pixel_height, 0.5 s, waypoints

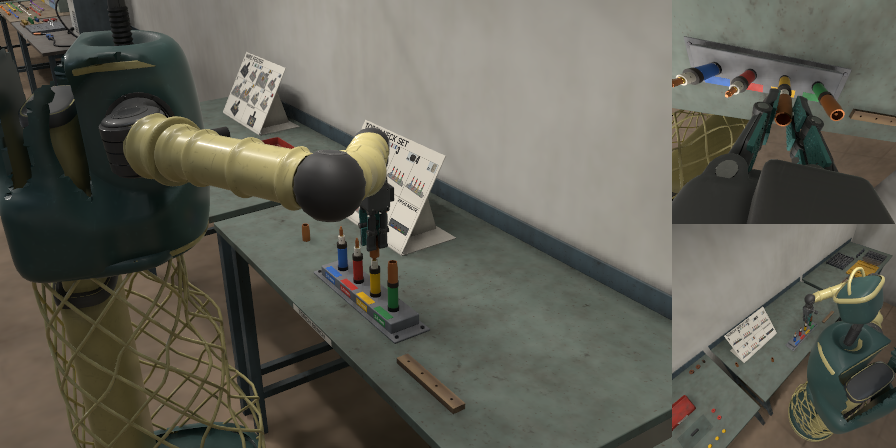R 49 770 1532, 0 100 0, 38 0 -92, 21. Base. Camera 957, -2 43 90, 100 5 0

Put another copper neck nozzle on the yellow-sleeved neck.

R373240184500500500491
